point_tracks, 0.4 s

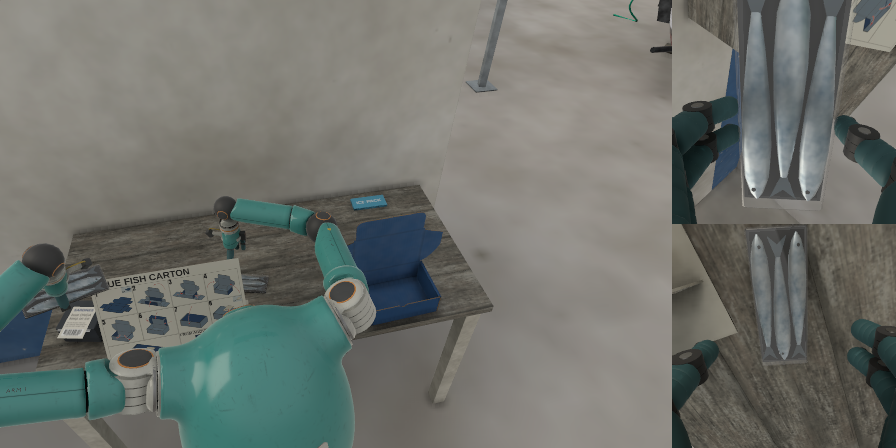R -339 118 1468, -3 71 70, 6 -70 71, 99, tips 0 -59 145, 12 57 146, -12 57 147. L -692 163 1078, -40 37 84, 47 87 -16, 69, tips 0 46 145, 12 -41 146, -12 -40 146. Base. Camera 1236, 2 -73 -69
0: (230.3, 233.3, 1.383)
1: (231.4, 271.4, 1.425)
2: (239.1, 244.9, 1.510)
3: (0.000, -0.059, 0.145)
4: (0.012, 0.057, 0.146)
5: (-0.012, 0.057, 0.147)
10: (50.9, 275.2, 0.978)
11: (64.5, 304.3, 1.071)
12: (51.6, 272.4, 1.085)
13: (0.000, 0.046, 0.145)
14: (0.012, -0.041, 0.146)
15: (-0.012, -0.040, 0.146)
base: (0.000, 0.000, 0.000)

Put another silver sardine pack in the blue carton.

0: (230.4, 247.1, 1.431)
1: (232.0, 283.9, 1.471)
2: (239.3, 257.8, 1.557)
5: (-0.012, 0.058, 0.146)
10: (50.9, 275.1, 0.977)
11: (63.4, 301.5, 1.072)
12: (52.7, 275.0, 1.084)
13: (0.000, 0.033, 0.144)
14: (0.012, -0.031, 0.145)
15: (-0.012, -0.031, 0.145)
